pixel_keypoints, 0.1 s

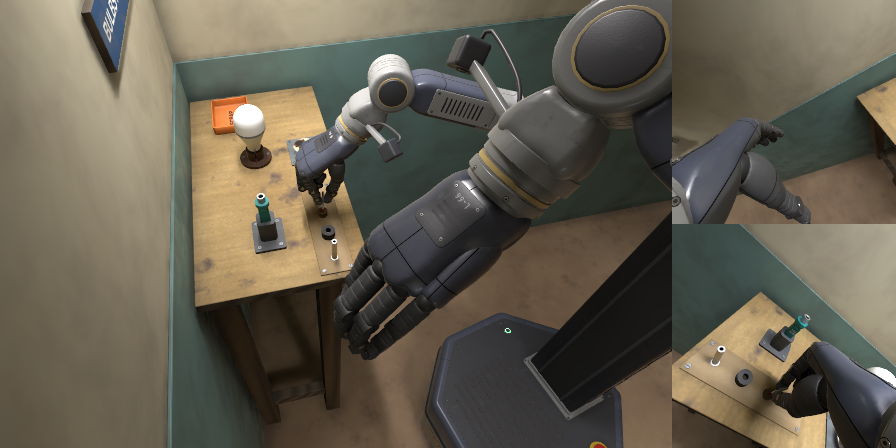R -26 -47 765, 0 63 78, -97 18 -14, 0, tips 15 37 125, 16 52 126, 6 44 73, -10 40 65, -21 39 59. L 61 63 391, 1 62 78, 91 -33 26, 96, tips 15 12 123, 21 -106 124, 4 -106 125, -13 -107 122, -28 -104 102. Base. Camera 619, 0 -62 -78

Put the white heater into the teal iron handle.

R482383498t500503499i500499500m500500500r500500500l500500500 L585473500617566500508637500 B500500500
